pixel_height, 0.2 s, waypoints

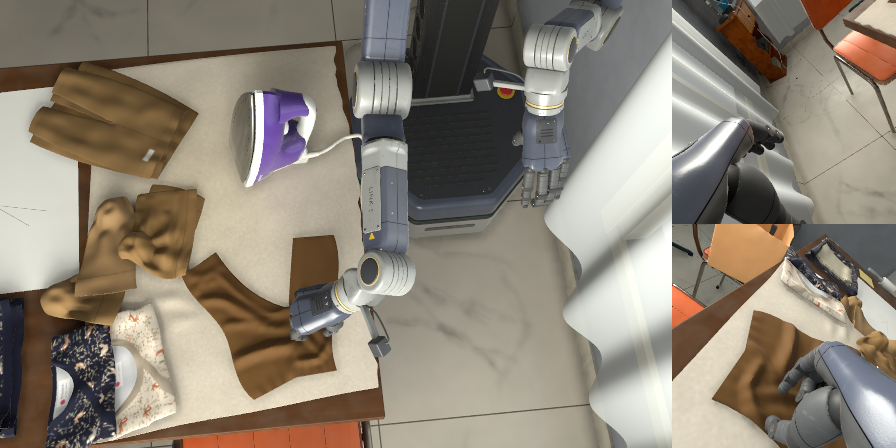R -39 1298 285, -2 100 -6, -98 -3 -18, 15, tips 15 26 124, 16 68 125, 6 43 74, -10 40 66, -21 39 59. L 323 1201 551, 0 100 0, -9 0 100, 96, tips 15 12 123, 21 -106 124, 4 -106 125, -13 -107 122, -28 -104 102. Camera 1320, 0 94 35, 100 0 0

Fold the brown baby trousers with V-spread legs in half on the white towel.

R314333019t500500500i500500500m500500500r500500500l500500500 L522170119500500500500
